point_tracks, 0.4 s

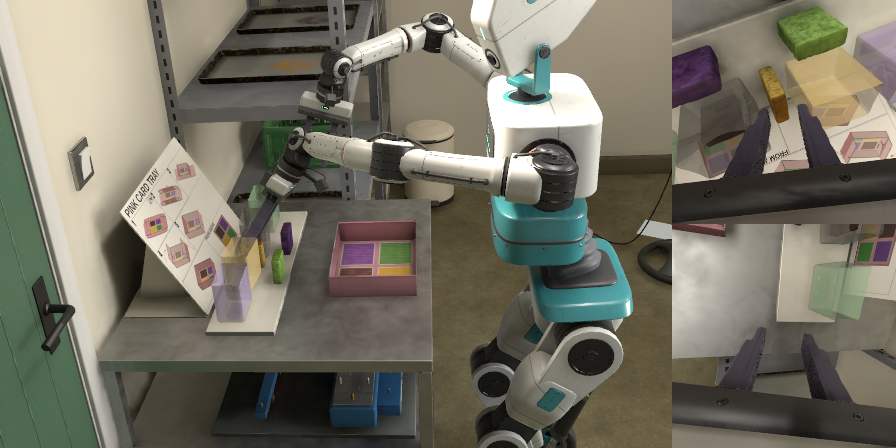R -57 -169 2132, -22 86 46, -96 -26 2, 46. L -197 28 1944, -49 83 27, -16 22 -96, 36. Base. Camera 1003, -7 -88 -46
0: (323.1, 115.2, 2.078)
1: (325.3, 161.2, 2.132)
2: (300.6, 154.5, 2.133)
10: (275.8, 192.3, 1.912)
11: (248.7, 237.6, 1.917)
12: (254.7, 232.2, 1.971)
base: (0.000, 0.000, 0.000)

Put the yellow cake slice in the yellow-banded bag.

0: (323.0, 115.2, 2.078)
1: (325.3, 161.2, 2.132)
2: (300.6, 154.5, 2.133)
10: (277.1, 202.6, 1.923)
11: (250.9, 246.7, 1.936)
12: (255.0, 242.6, 1.974)
